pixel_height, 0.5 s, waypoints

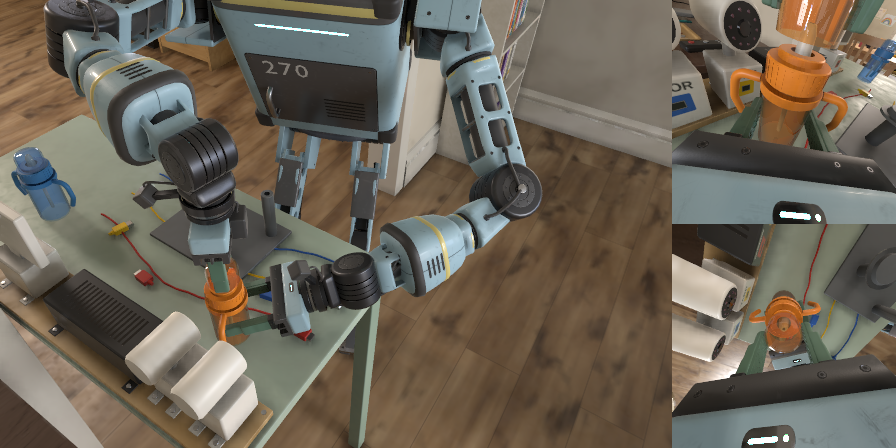R -161 577 495, -1 100 0, -10 0 100, 48. L -162 683 496, -97 21 -15, -15 0 99, 58. Base. Camera 739, 1 70 72, 100 -1 0

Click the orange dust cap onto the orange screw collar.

R223271156499500511489 L231311056500499500495 B499500500
